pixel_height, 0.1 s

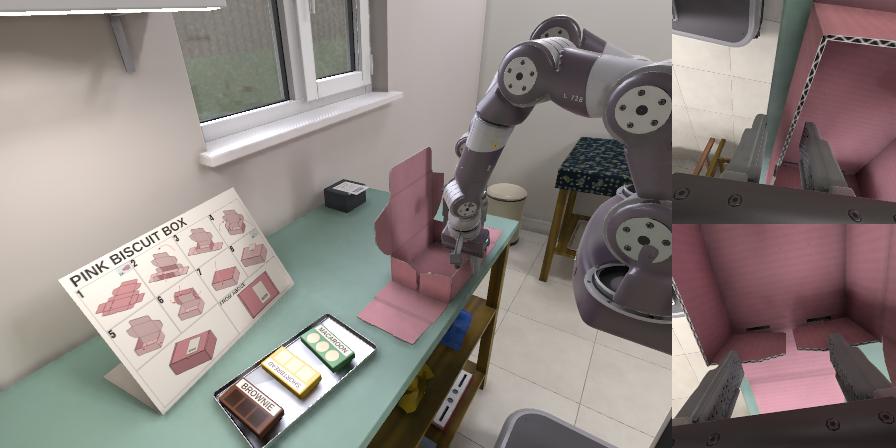R 319 512 904, 0 100 0, -79 0 62, 84. L 284 540 746, 21 94 26, -79 1 62, 34. Base. Camera 600, -4 47 88, 100 8 0

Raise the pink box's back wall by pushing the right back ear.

R462225081499500499501 L463254097497486500504 B500500500
